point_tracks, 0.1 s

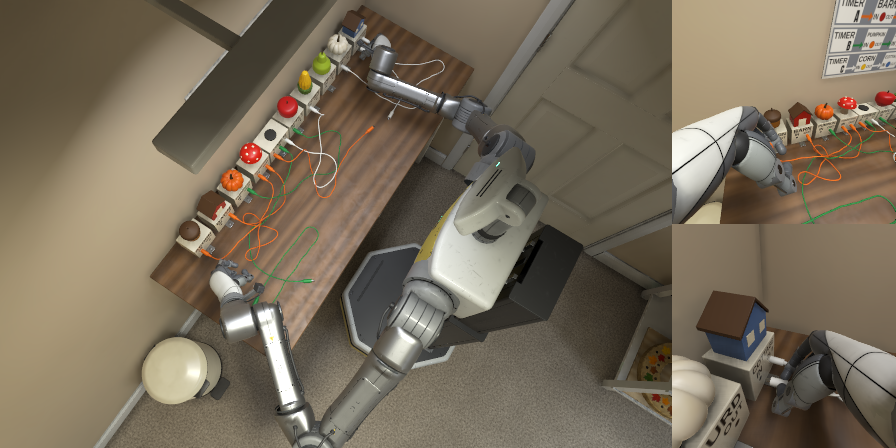R 107 -631 1745, -47 -2 88, 54 -79 27, 0, tips 18 39 122, 19 61 123, 7 49 67, -11 47 60. L -262 123 1318, 24 -19 95, 84 53 -11, 5, tips 17 -36 122, 18 -66 124, 7 -47 80, -11 -44 72. Base. Camera 1513, 6 -29 -96
0: (382.6, 39.7, 1.639)
1: (362.8, 52.1, 1.742)
2: (365.7, 48.3, 1.748)
3: (0.018, 0.039, 0.122)
4: (0.019, 0.061, 0.123)
5: (0.007, 0.049, 0.067)
6: (-0.011, 0.047, 0.060)
10: (219.1, 281.1, 1.204)
11: (243.5, 270.1, 1.317)
12: (236.1, 265.3, 1.319)
13: (0.017, -0.036, 0.122)
14: (0.018, -0.066, 0.124)
15: (0.007, -0.047, 0.080)
16: (-0.011, -0.044, 0.072)
base: (0.000, 0.000, 0.000)

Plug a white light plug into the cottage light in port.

0: (381.3, 40.5, 1.640)
1: (361.3, 52.0, 1.743)
2: (364.4, 48.2, 1.748)
3: (0.019, 0.049, 0.118)
4: (0.020, 0.052, 0.119)
5: (0.007, 0.049, 0.068)
10: (219.2, 281.1, 1.204)
11: (243.5, 270.1, 1.317)
12: (236.2, 265.3, 1.319)
13: (0.018, -0.036, 0.122)
14: (0.019, -0.066, 0.124)
16: (-0.011, -0.044, 0.071)
